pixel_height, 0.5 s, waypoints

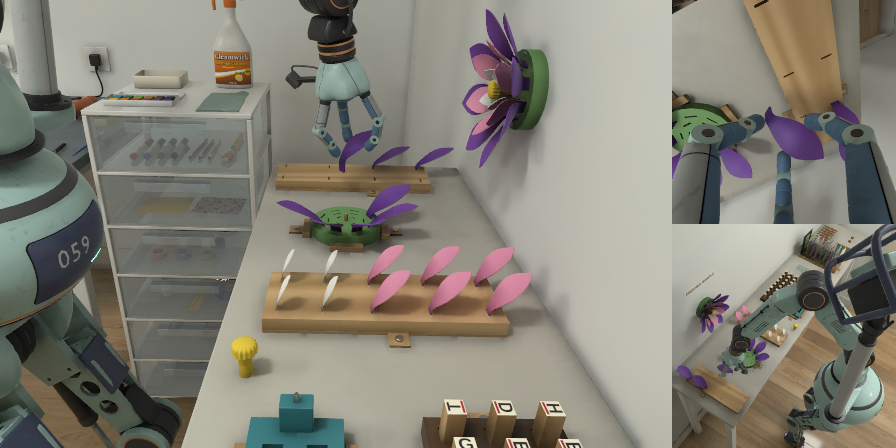R 33 260 859, 18 98 13, 78 -22 58, 52, tips 0 -33 146, 30 17 147, -29 16 146. Base. Camera 365, 1 44 90, 100 -3 0

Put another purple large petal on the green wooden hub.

R359162097499440499498t500500500i499500500m502499501
